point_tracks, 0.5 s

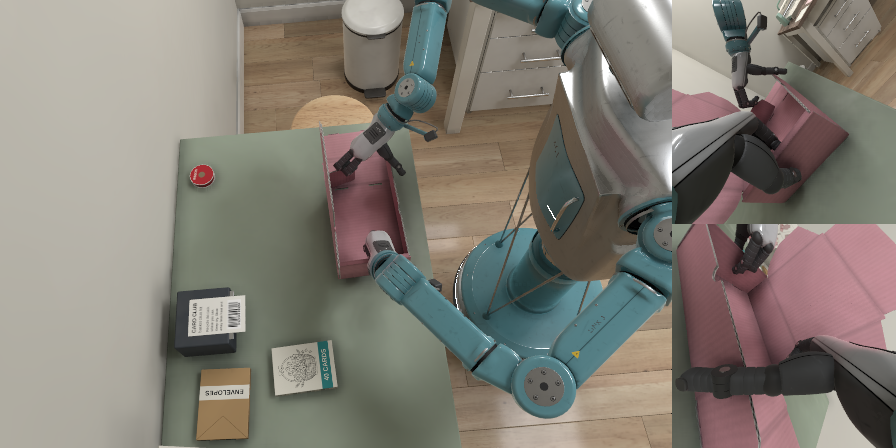R 46 -136 1288, -26 38 89, -75 50 -44, 71, tips 95 -17 87, 23 66 97, 5 71 103. L 75 82 1186, -20 41 89, 13 91 -39, 4, tips 16 -28 124, 18 -48 121, 6 -46 59. Base. Camera 1143, -4 -45 -89
0: (371.7, 137.9, 1.181)
1: (369.1, 155.7, 1.307)
2: (340.5, 173.4, 1.268)
3: (0.095, -0.017, 0.087)
4: (0.023, 0.066, 0.097)
5: (0.005, 0.071, 0.103)
10: (385.7, 239.7, 1.080)
11: (370.8, 266.4, 1.182)
12: (369.0, 256.0, 1.191)
13: (0.016, -0.028, 0.124)
14: (0.018, -0.048, 0.121)
15: (0.006, -0.046, 0.059)
base: (0.000, 0.000, 0.000)

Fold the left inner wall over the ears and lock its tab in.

0: (370.1, 138.9, 1.184)
1: (367.5, 156.7, 1.310)
2: (339.3, 174.1, 1.271)
3: (0.094, -0.017, 0.088)
4: (0.023, 0.066, 0.096)
5: (0.004, 0.068, 0.103)
10: (384.1, 241.1, 1.082)
11: (369.0, 266.3, 1.185)
12: (367.6, 257.5, 1.193)
13: (0.017, -0.048, 0.118)
14: (0.018, -0.044, 0.119)
15: (0.007, -0.045, 0.062)
